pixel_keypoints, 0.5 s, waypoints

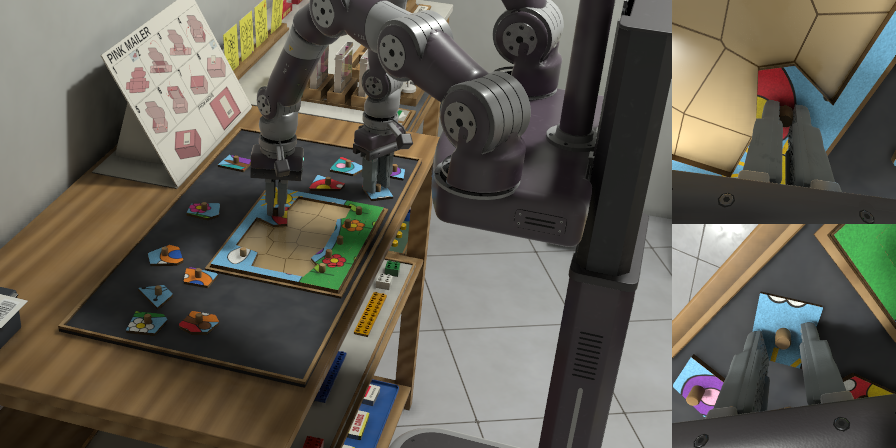R 82 -82 2136, -3 86 50, -75 31 -58, 28. L -115 -31 2026, -5 86 51, -100 -7 1, 10. Base. Camera 1041, 4 -86 -51

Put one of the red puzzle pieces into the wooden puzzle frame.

R542357500543436496535440504 L441391500429473500449476500 B500500500
